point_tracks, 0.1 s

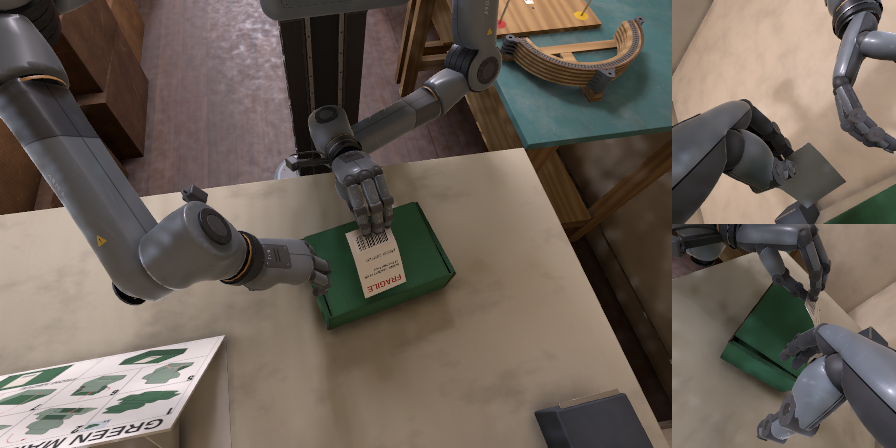R -82 84 601, -14 49 86, 95 -17 25, 77, tips 16 0 124, 28 93 125, 6 93 124, -17 93 121. L 52 6 608, 32 95 0, -16 6 98, 0, tips 17 -40 123, 24 -53 123, 6 -52 124, -13 -49 120. Base. Camera 1520, 1 -46 -89
0: (284.4, 242.1, 0.498)
1: (251.5, 282.8, 0.589)
2: (312.5, 270.4, 0.613)
3: (0.016, 0.000, 0.124)
4: (0.028, 0.093, 0.125)
5: (0.006, 0.093, 0.124)
6: (-0.017, 0.093, 0.121)
10: (343.4, 155.3, 0.608)
11: (366.0, 227.1, 0.618)
12: (369.2, 226.5, 0.598)
13: (0.017, -0.040, 0.123)
14: (0.024, -0.053, 0.123)
15: (0.006, -0.052, 0.124)
16: (-0.013, -0.049, 0.120)
base: (0.000, 0.000, 0.000)

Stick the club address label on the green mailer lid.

0: (284.3, 241.8, 0.498)
1: (251.5, 282.5, 0.589)
2: (312.5, 270.2, 0.613)
3: (0.017, 0.000, 0.124)
4: (0.028, 0.094, 0.125)
5: (0.006, 0.094, 0.124)
6: (-0.017, 0.094, 0.121)
10: (339.6, 157.9, 0.623)
11: (361.8, 228.0, 0.632)
12: (364.7, 227.4, 0.613)
13: (0.018, -0.046, 0.121)
14: (0.024, -0.049, 0.122)
15: (0.006, -0.049, 0.123)
